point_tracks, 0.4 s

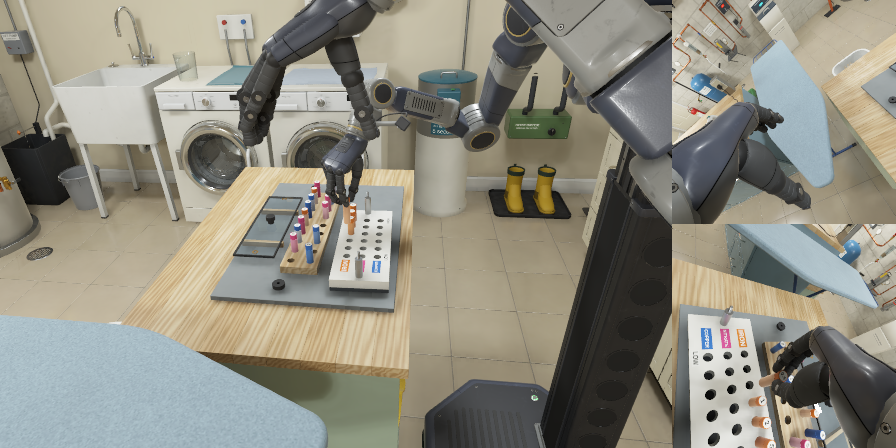R 24 -57 1034, 4 86 51, -72 38 -58, 8, tips 15 34 124, 24 57 126, 6 58 125, -10 43 56, -22 42 51. L -23 -99 479, 5 86 51, 99 3 -15, 96, tips 15 12 123, 21 -106 124, 4 -106 125, -13 -107 122, -28 -104 102. Base. Camera 627, -5 -86 -50
0: (344.0, 146.9, 0.973)
1: (350.1, 195.3, 1.042)
2: (341.2, 199.7, 1.026)
3: (0.015, 0.034, 0.124)
4: (0.024, 0.057, 0.126)
5: (0.006, 0.058, 0.125)
6: (-0.010, 0.043, 0.056)
7: (-0.022, 0.042, 0.051)
10: (302.7, -0.7, 0.419)
11: (368.5, 127.1, 0.470)
12: (258.9, 127.2, 0.488)
13: (0.015, 0.012, 0.123)
14: (0.021, -0.106, 0.124)
15: (0.004, -0.106, 0.125)
16: (-0.013, -0.107, 0.122)
17: (-0.028, -0.104, 0.102)
base: (0.000, 0.000, 0.000)

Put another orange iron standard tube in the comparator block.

0: (346.5, 164.9, 0.988)
1: (351.3, 212.2, 1.055)
2: (345.1, 215.4, 1.043)
3: (0.016, 0.042, 0.122)
4: (0.023, 0.052, 0.124)
5: (0.006, 0.054, 0.124)
6: (-0.011, 0.043, 0.056)
7: (-0.021, 0.041, 0.051)
10: (302.9, -0.6, 0.419)
11: (368.5, 127.1, 0.471)
12: (259.0, 127.1, 0.489)
